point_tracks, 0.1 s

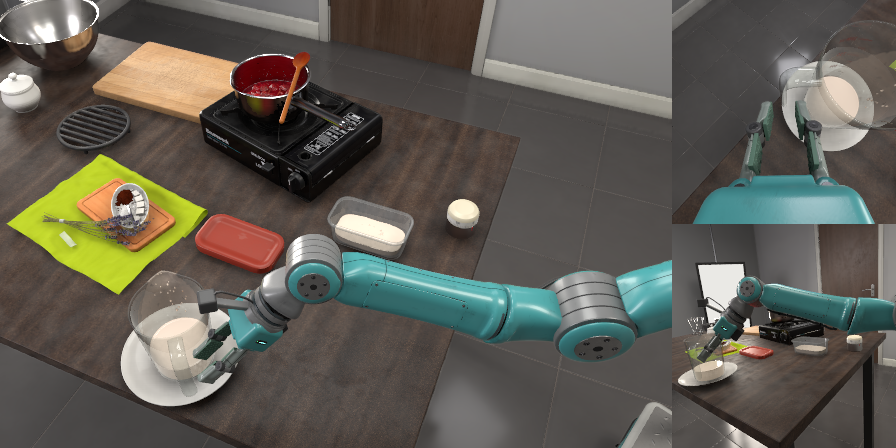R -190 206 888, -69 63 37, -32 -72 62, 29. Camera 1704, 0 -68 -73
0: (258.7, 315.7, 0.843)
1: (210.0, 376.2, 0.872)
2: (203.7, 347.7, 0.903)

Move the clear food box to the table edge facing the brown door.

0: (286.5, 304.7, 0.845)
1: (238.7, 375.4, 0.865)
2: (228.7, 324.0, 0.921)
